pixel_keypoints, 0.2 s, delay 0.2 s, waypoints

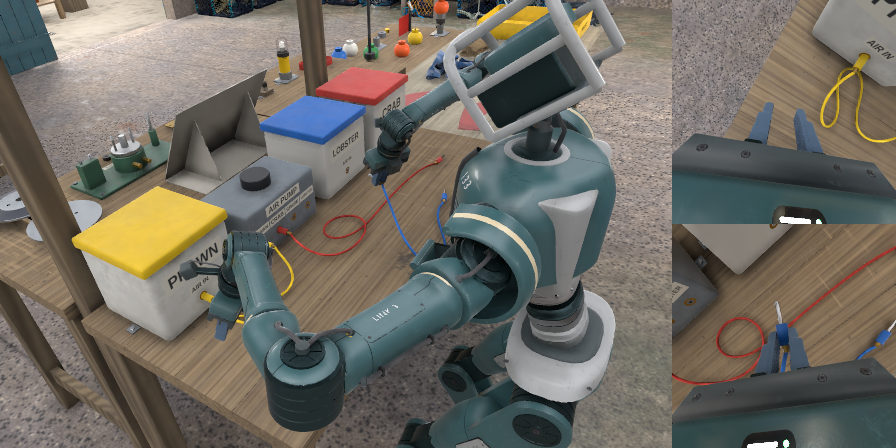R 117 -121 1348, -14 53 83, 86 -36 37, 14. L -207 191 936, -30 71 64, 24 -59 77, 30. Base. Camera 816, -7 -81 -58

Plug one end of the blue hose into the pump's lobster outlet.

R521419486506467481510462481 L400590500395636500384665500 B500500500
